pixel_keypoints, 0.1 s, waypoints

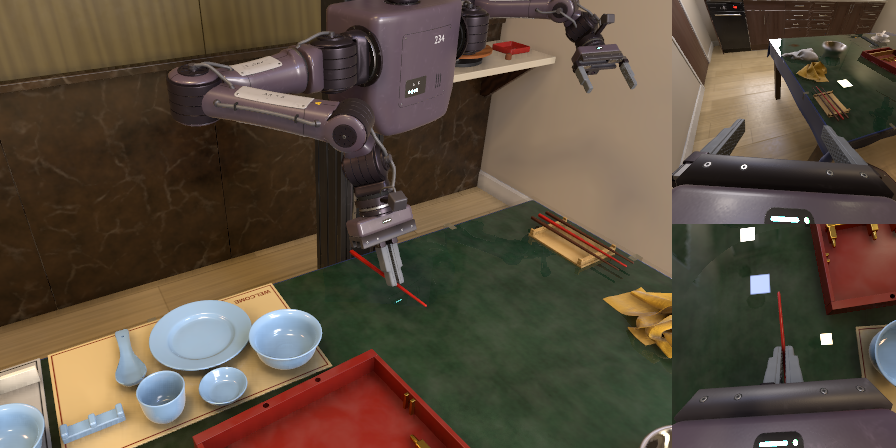R 103 95 985, 25 95 16, -86 30 -41, 4. L 703 -355 1420, 15 87 -47, -99 11 -11, 110. Base. Camera 695, 0 -85 -53

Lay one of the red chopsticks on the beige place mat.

R501497469522593470513598472 L754241500748295500795289500 B500499500
